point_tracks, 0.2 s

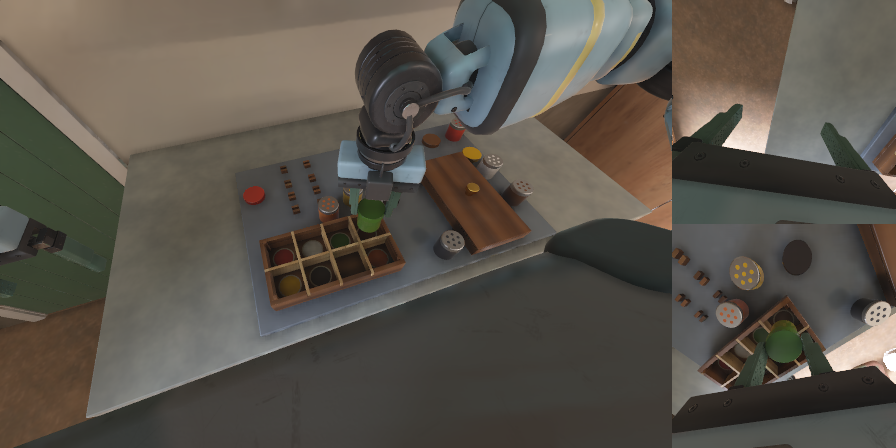R 62 -28 412, 2 53 85, 99 9 -7, 47. L -421 76 352, 0 53 85, 95 -28 17, 110. Base. Head -19 58. Camera 457, 0 -53 -85
0: (380.9, 152.6, 0.311)
1: (351.2, 205.0, 0.415)
2: (390.3, 208.3, 0.410)
10: (-66.4, 233.8, 0.250)
11: (98.7, 260.8, 0.363)
12: (-2.8, 288.4, 0.341)
base: (0.000, 0.000, 0.000)
head: (-0.330, 1.015)

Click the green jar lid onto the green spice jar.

0: (351.6, 161.4, 0.310)
1: (331.8, 211.9, 0.414)
2: (364.7, 214.9, 0.410)
10: (-67.7, 233.5, 0.250)
11: (98.2, 260.6, 0.362)
12: (-3.4, 288.2, 0.340)
